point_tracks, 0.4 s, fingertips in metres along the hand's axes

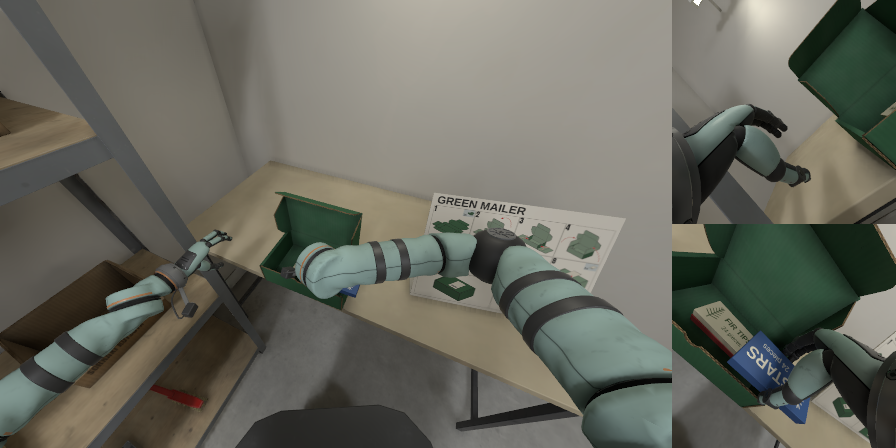R 2 133 563, 0 71 71, 36 -66 66, 50, tips 13 5 105, 18 67 106, 3 68 105. L -298 73 592, 27 4 96, -28 96 3, 60, tips 13 -3 104, 18 -76 105, 3 -76 106. Base. Head -3 39. Camera 613, 1 -71 -71
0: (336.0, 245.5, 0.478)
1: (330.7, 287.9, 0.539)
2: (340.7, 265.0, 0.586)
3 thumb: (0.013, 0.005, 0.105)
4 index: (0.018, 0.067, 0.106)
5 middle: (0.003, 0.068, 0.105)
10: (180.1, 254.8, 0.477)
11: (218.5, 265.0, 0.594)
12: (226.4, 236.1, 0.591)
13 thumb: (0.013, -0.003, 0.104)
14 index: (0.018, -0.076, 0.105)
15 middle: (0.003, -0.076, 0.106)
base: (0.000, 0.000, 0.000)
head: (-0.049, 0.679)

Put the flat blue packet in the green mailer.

0: (307.0, 230.6, 0.521)
1: (305.9, 269.0, 0.587)
2: (315.2, 253.5, 0.624)
3 thumb: (0.014, 0.015, 0.105)
4 index: (0.018, 0.060, 0.105)
5 middle: (0.003, 0.064, 0.105)
10: (180.0, 254.8, 0.477)
11: (218.4, 265.0, 0.594)
12: (226.3, 236.1, 0.591)
